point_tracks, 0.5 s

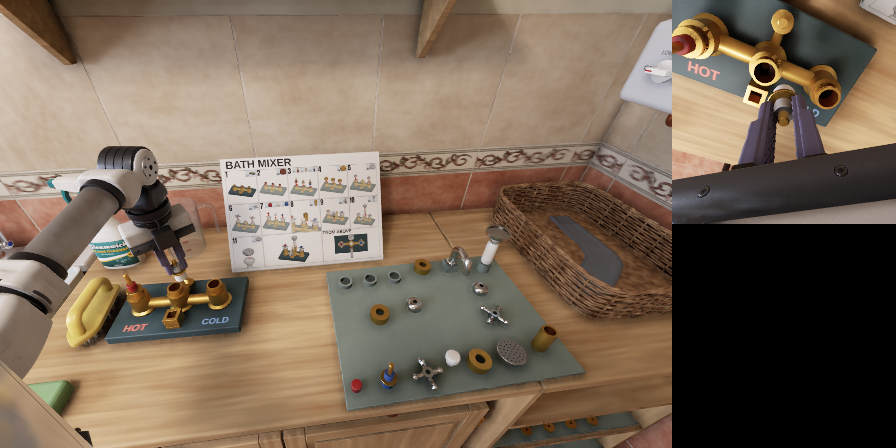R -333 85 611, 0 80 61, 74 -41 53, 17. Base. Head 28 37. Camera 1473, 0 -80 -61
0: (152.8, 217.5, 0.539)
1: (165.4, 268.5, 0.602)
2: (183.7, 259.9, 0.621)
base: (0.000, 0.000, 0.000)
head: (0.487, 0.651)

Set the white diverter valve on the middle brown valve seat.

0: (143.7, 226.1, 0.552)
1: (160.8, 273.1, 0.619)
2: (170.7, 268.4, 0.630)
head: (0.486, 0.651)
